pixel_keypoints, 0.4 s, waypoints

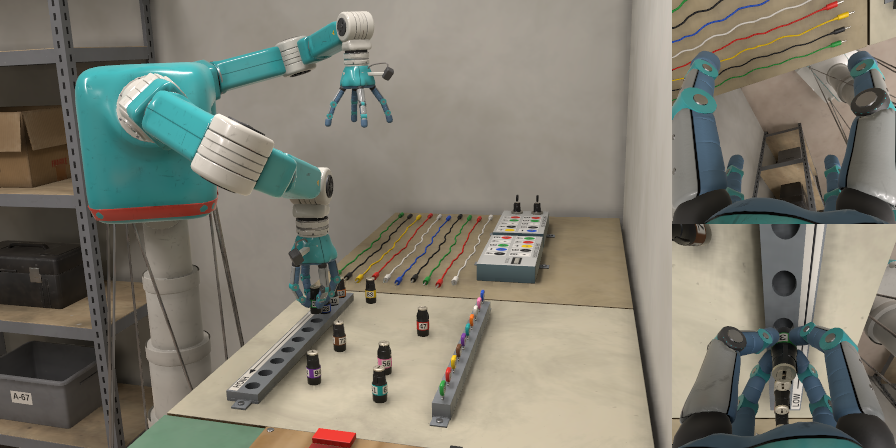R -38 140 1333, 4 97 22, -45 -18 87, 17, tips 0 -15 122, 15 0 122, 0 16 122, -16 0 122. L 54 -245 1701, 5 97 23, 13 22 -97, 126, tips 0 73 123, 73 0 123, 0 -73 123, -73 0 123. Base. Camera 498, -5 -97 -23

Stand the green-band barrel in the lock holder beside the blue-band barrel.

R476521500481616505477611495t500510495i487500493m500487492r513500493 L520267500 B500500500
